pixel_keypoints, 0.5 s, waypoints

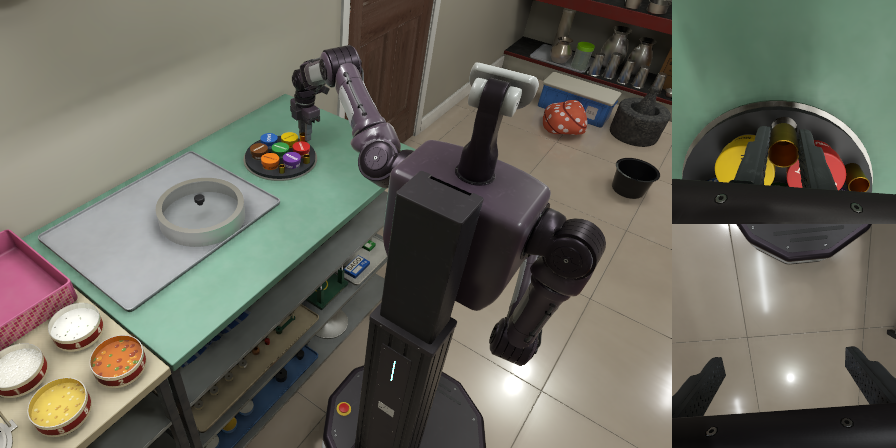R 527 140 1541, -3 74 67, -80 -42 43, 110. L -107 -308 1819, -3 74 67, 61 55 -58, 25. Base. Camera 1851, 3 -74 -67

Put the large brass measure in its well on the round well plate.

R688526500 L468328507471376509466370505 B500500500
